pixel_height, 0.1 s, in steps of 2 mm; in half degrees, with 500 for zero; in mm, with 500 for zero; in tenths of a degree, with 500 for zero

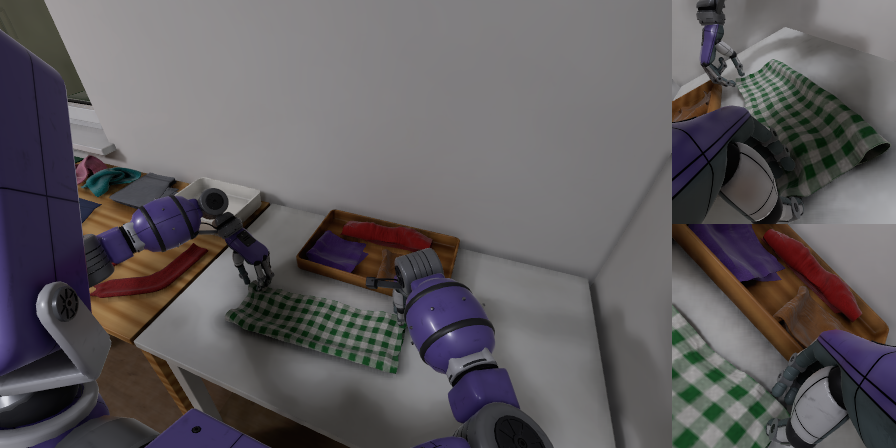R 127 655 505, -2 98 -17, 14 17 97, 22, tips 15 28 124, 24 65 125, 6 66 125, -10 40 66. L -231 659 617, -1 99 -15, -90 5 42, 28, tips 15 -25 124, 24 -68 125, 7 -69 125, -10 -40 66. Base. Camera 1468, -2 61 79, 100 3 0

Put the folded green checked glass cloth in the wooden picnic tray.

R400313407501499501499t500500500i500501500m500500500r500500500 L252280405501500500501t500500500i500499500m500500500r500500500 B500500500
